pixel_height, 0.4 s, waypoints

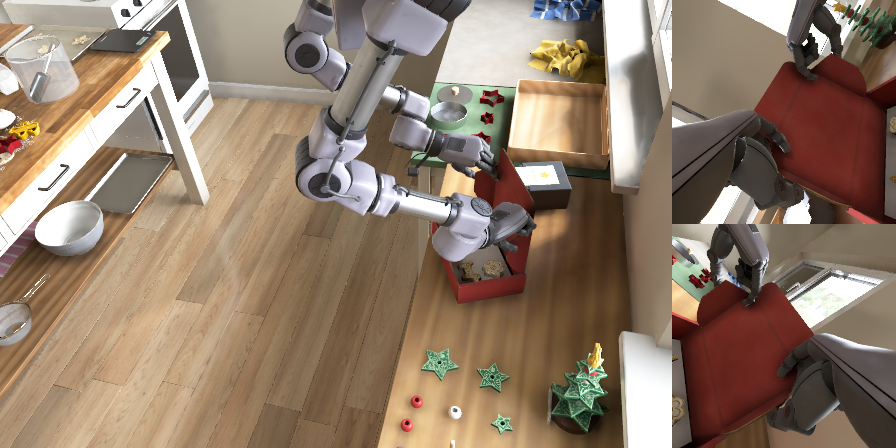R 307 946 877, 56 82 11, 56 -47 68, 27, tips 13 17 124, 23 74 125, 5 44 74, -11 40 66, -27 38 59. L 274 947 1088, 63 77 11, -68 47 56, 30, tips 16 -15 125, 23 -76 125, 5 -43 74, -11 -40 66, -27 -38 60. Base. Camera 1138, -7 70 71, 99 10 0

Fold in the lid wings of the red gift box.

R519234192501472500508t504494500i501504500m500500500r500500500 L486173192499527499503t501501499i500496500m500500499r500500501l500500500 B500500500
